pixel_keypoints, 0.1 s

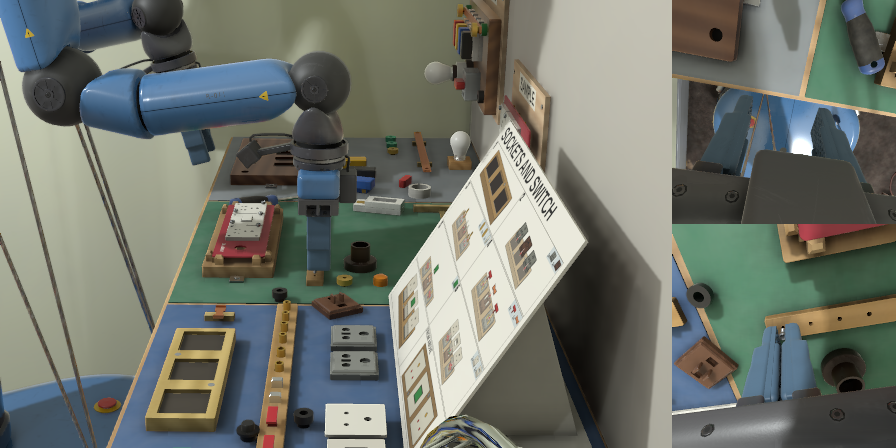R -22 43 1300, -1 94 33, 1 -33 94, 6. L -209 -115 1613, 25 91 33, 0 34 -94, 54. Base. Camera 510, 1 -94 -34

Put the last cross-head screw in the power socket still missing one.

R475383499475524501475516497 L343279500 B500500500
